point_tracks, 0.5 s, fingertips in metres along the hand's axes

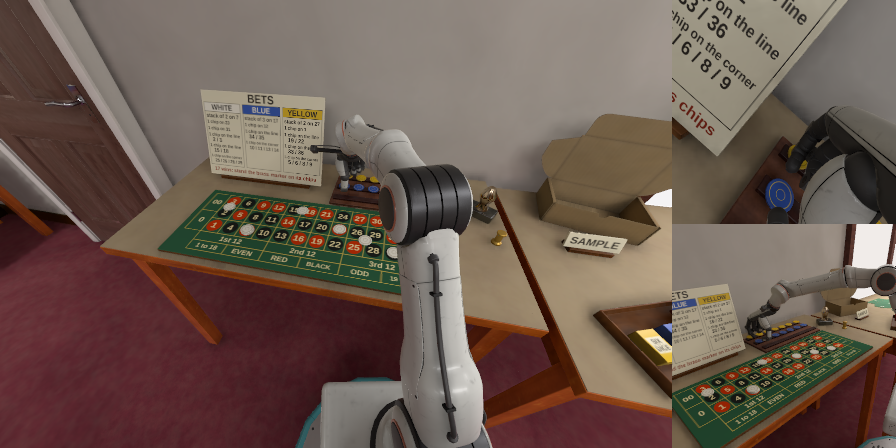R 31 -157 944, 0 72 70, 5 -70 72, 28, tips 23 32 155, 23 102 157, 9 62 105, -14 57 94, -30 56 84. Base. Camera 565, 0 -73 -69
0: (343.8, 154.8, 0.861)
1: (342.8, 186.5, 0.927)
2: (343.1, 179.3, 0.961)
3 thumb: (0.023, 0.032, 0.155)
4 index: (0.023, 0.102, 0.157)
5 middle: (0.009, 0.062, 0.105)
6 ring: (-0.014, 0.057, 0.094)
7 little: (-0.030, 0.056, 0.084)
base: (0.000, 0.000, 0.000)

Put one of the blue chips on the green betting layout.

0: (343.6, 158.7, 0.872)
1: (342.6, 189.8, 0.938)
2: (342.9, 182.6, 0.973)
6 ring: (-0.014, 0.057, 0.093)
